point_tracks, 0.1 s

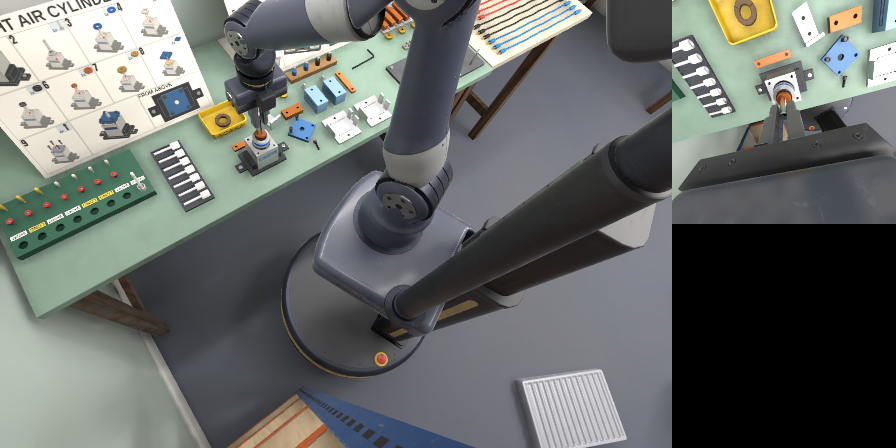R -166 -226 793, -14 38 91, 80 -50 33, 11. Base. Camera 1608, 13 -39 -91
0: (255.1, 77.4, 0.683)
1: (252.2, 121.6, 0.788)
2: (264.6, 115.9, 0.798)
base: (0.000, 0.000, 0.000)

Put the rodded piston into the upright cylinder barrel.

0: (254.8, 79.1, 0.687)
1: (254.2, 121.8, 0.793)
2: (262.3, 118.2, 0.800)
